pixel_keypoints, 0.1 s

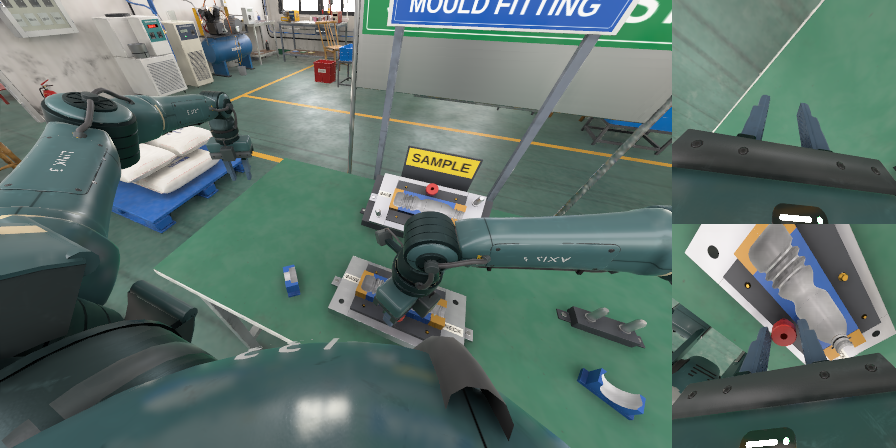R 118 169 431, 0 70 71, 79 -44 43, 36. L -301 -153 712, 0 69 73, 99 -8 7, 37. Base. Head 24 46. Camera 494, 0 -70 -72

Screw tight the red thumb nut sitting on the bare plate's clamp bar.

R575580498553641502566618495 L392373499 B500500500
